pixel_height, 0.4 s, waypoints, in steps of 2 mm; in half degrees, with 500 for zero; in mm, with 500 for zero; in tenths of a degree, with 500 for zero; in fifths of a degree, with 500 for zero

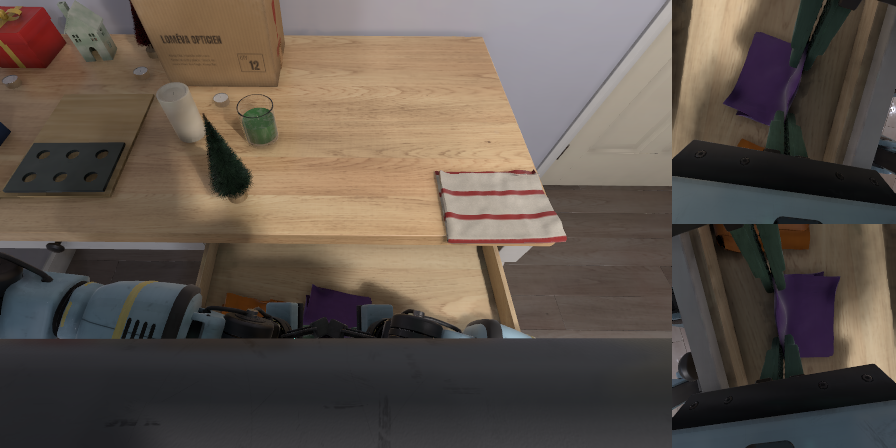R 32 648 147, -34 90 26, 0 -28 96, 5. L -52 648 152, 35 89 27, 0 29 -96, 3. Base. Head 0 58. Camera 1335, 0 85 53, 100 0 0

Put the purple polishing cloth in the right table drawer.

R352337343496500500499 L308334343496500500497 B500500500
